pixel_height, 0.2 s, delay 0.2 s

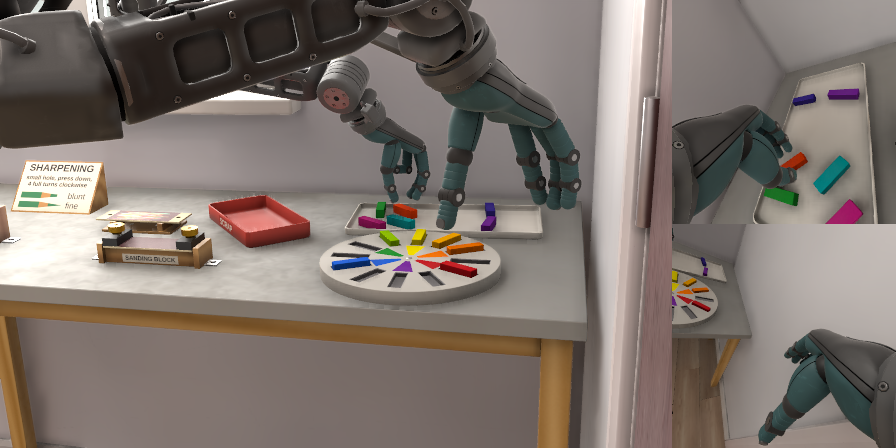R 137 212 727, 0 100 0, 85 0 53, 96, tips 15 -12 123, 21 106 124, 4 106 125, -13 107 122. L 102 381 1401, -1 100 0, -88 -1 -47, 23, tips 15 -27 125, 24 -66 126, 6 -66 126, -10 -40 66. Base. Camera 428, -1 30 96, 100 4 0

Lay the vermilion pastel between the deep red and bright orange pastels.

R497203217 L403193043500495500500t500500500i500500500m500500500r500500500 B500500500
